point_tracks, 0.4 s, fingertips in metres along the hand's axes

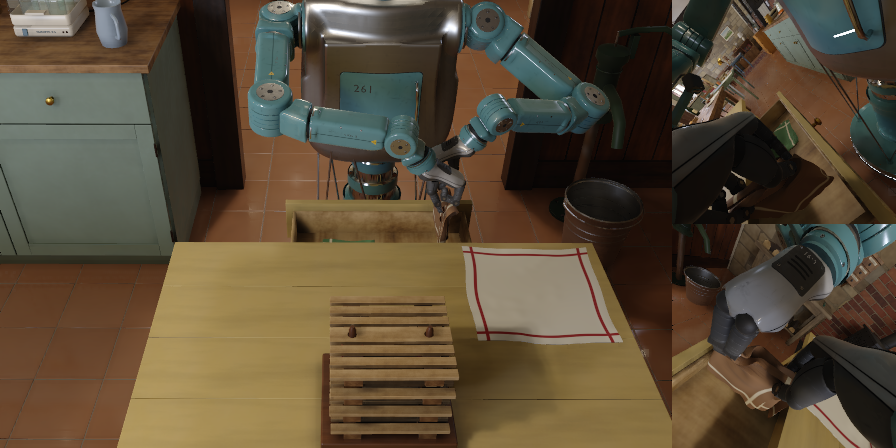R 238 -35 1532, 0 78 63, 100 0 0, 0, tips 16 43 122, 16 58 124, 7 45 62. L 238 -90 1601, 0 79 61, 100 1 0, 0, tips 15 -40 122, 16 -55 124, 6 -45 63. Base. Camera 1779, 0 -78 -62
0: (447.7, 162.5, 1.457)
1: (437.5, 207.4, 1.532)
2: (446.5, 207.4, 1.532)
3 thumb: (0.016, 0.043, 0.122)
4 index: (0.016, 0.058, 0.124)
5 middle: (0.007, 0.045, 0.062)
10: (442.7, 139.9, 1.528)
11: (441.9, 184.5, 1.601)
12: (433.3, 184.4, 1.601)
13 thumb: (0.015, -0.040, 0.122)
14 index: (0.016, -0.055, 0.124)
15 middle: (0.006, -0.045, 0.063)
base: (0.000, 0.000, 0.000)

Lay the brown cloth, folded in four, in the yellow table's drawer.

0: (460.0, 175.0, 1.478)
1: (449.5, 218.8, 1.553)
2: (458.3, 218.8, 1.553)
3 thumb: (0.017, 0.054, 0.118)
4 index: (0.018, 0.045, 0.119)
5 middle: (0.006, 0.045, 0.062)
10: (454.4, 152.2, 1.548)
11: (453.2, 195.6, 1.622)
12: (444.7, 195.6, 1.622)
13 thumb: (0.017, -0.053, 0.117)
14 index: (0.018, -0.042, 0.119)
